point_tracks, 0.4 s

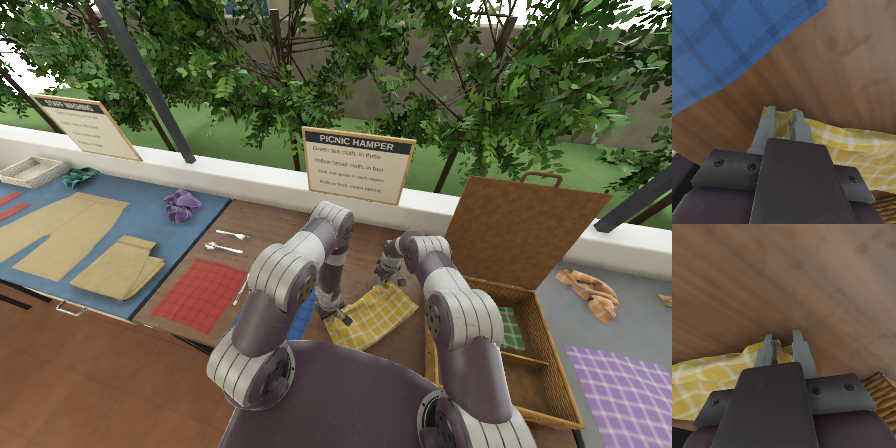R 204 238 953, -1 67 74, 85 -39 36, 25. L -21 349 854, 1 67 75, 85 -40 34, 26. Base. Head 15 48. Camera 883, 0 -67 -74
0: (388.1, 263.8, 0.864)
1: (378.8, 281.5, 0.945)
2: (387.1, 276.4, 0.961)
10: (328.5, 301.8, 0.764)
11: (334.7, 311.2, 0.862)
12: (324.4, 317.7, 0.846)
base: (0.000, 0.000, 0.000)
head: (0.262, 0.839)

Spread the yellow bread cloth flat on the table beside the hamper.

0: (389.4, 263.5, 0.867)
1: (379.0, 281.7, 0.947)
2: (389.2, 275.3, 0.967)
10: (326.9, 303.5, 0.764)
11: (334.2, 311.9, 0.864)
12: (321.3, 320.1, 0.844)
